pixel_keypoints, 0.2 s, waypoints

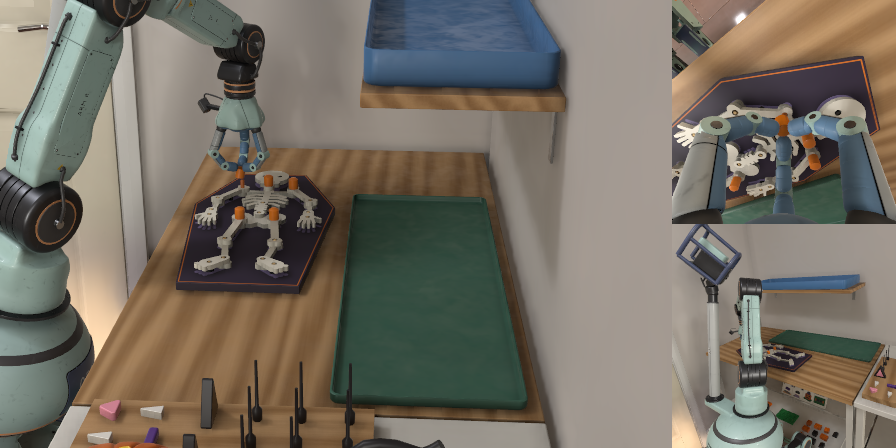R -184 -105 2014, -2 92 38, 90 -15 41, 12, tips 0 -14 132, 12 6 132, -12 7 132. Base. Camera 745, 1 -92 -38

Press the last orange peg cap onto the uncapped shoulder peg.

R404330499401420501411418498t500504497i492496495m507496495
